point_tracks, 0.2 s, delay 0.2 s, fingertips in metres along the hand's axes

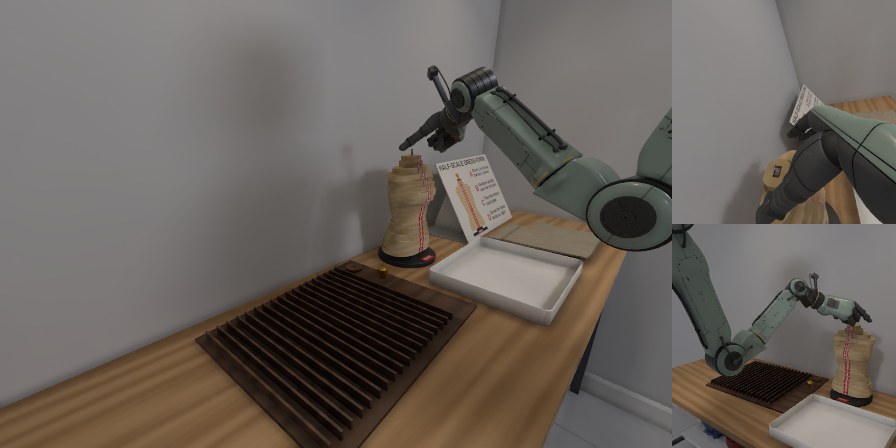R 235 -224 871, -53 38 76, 74 -22 63, 83, tips 19 -13 147, 19 125 148, 8 52 90, -13 48 80. Camera 416, -2 -95 -31
0: (453.7, 116.2, 0.781)
1: (407.7, 144.5, 0.839)
2: (428.6, 142.3, 0.904)
3 thumb: (0.019, -0.013, 0.147)
4 index: (0.019, 0.125, 0.148)
5 middle: (0.008, 0.052, 0.090)
6 ring: (-0.013, 0.048, 0.080)

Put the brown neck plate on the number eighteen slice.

0: (438.5, 112.9, 0.770)
1: (396.5, 144.3, 0.829)
2: (411.5, 140.5, 0.884)
3 thumb: (0.019, 0.001, 0.148)
4 index: (0.019, 0.106, 0.150)
